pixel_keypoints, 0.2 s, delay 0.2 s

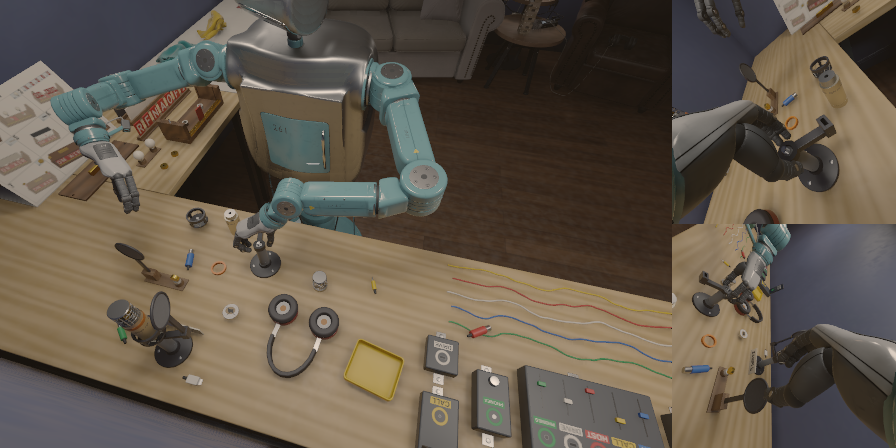R -491 -52 749, -7 86 51, 74 39 -55, 46, tips 15 16 124, 21 77 126, 4 78 126. L -207 54 851, -1 57 82, 99 -10 8, 38, tips 15 -19 125, 21 -73 126, 4 -72 125. Base. Camera 823, 0 -60 -80

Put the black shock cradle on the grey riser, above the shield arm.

R284394522291455531308475521t500488500i500513500m500512500 L412483483435522485409526484t500501500i500498500m501496500 B500500500
